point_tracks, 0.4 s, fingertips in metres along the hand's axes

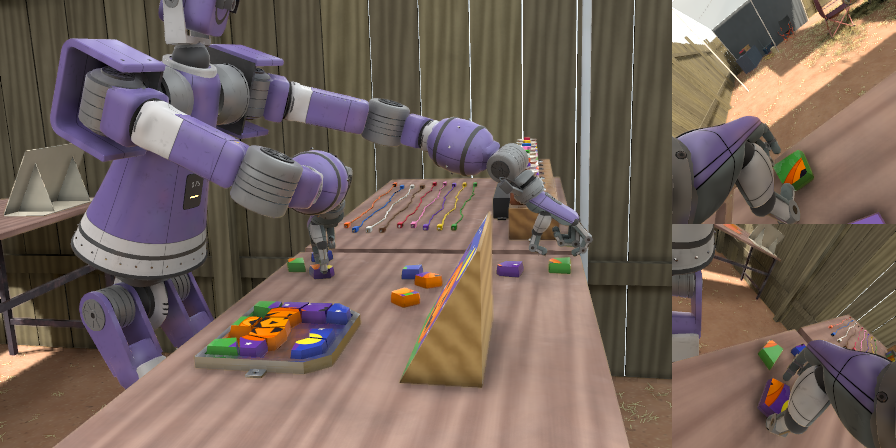R -32 84 1528, 6 98 20, -19 -19 96, 35, tips 15 12 124, 15 82 126, 7 43 74, -10 40 66. L 463 68 1472, 5 98 20, -95 -1 30, 30, tips 15 -16 107, 16 -78 108, 6 -43 74, -10 -40 66. Base. Camera 1252, -6 -98 -20
0: (316.4, 207.3, 1.504)
1: (322.2, 265.3, 1.501)
2: (317.9, 259.0, 1.555)
3 thumb: (0.015, 0.012, 0.124)
4 index: (0.015, 0.082, 0.126)
5 middle: (0.007, 0.043, 0.074)
6 ring: (-0.010, 0.040, 0.066)
10: (558.7, 199.0, 1.448)
11: (545.7, 255.7, 1.480)
12: (570.9, 256.3, 1.465)
13 thumb: (0.015, -0.016, 0.107)
14 index: (0.016, -0.078, 0.108)
15 middle: (0.006, -0.043, 0.074)
16 ring: (-0.010, -0.040, 0.066)
base: (0.000, 0.000, 0.000)

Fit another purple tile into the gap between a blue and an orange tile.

0: (316.5, 208.9, 1.505)
1: (321.3, 265.4, 1.514)
2: (318.9, 261.8, 1.544)
3 thumb: (0.015, 0.021, 0.124)
4 index: (0.015, 0.071, 0.125)
5 middle: (0.007, 0.043, 0.073)
6 ring: (-0.010, 0.040, 0.065)
10: (558.7, 198.9, 1.448)
11: (545.6, 255.7, 1.480)
12: (571.0, 256.2, 1.465)
